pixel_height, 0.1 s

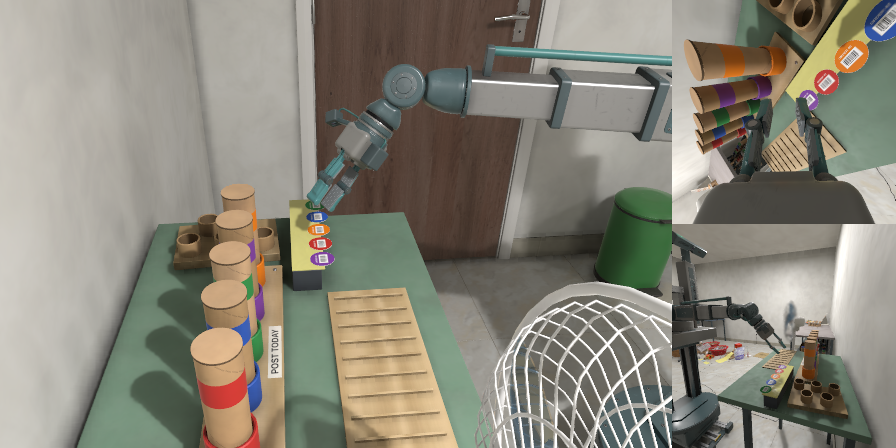R -22 442 824, -58 77 -26, 55 61 57, 30. Base. Camera 599, 0 51 86, 100 0 0

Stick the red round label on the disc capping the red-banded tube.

R336206133488520510500 B500500500
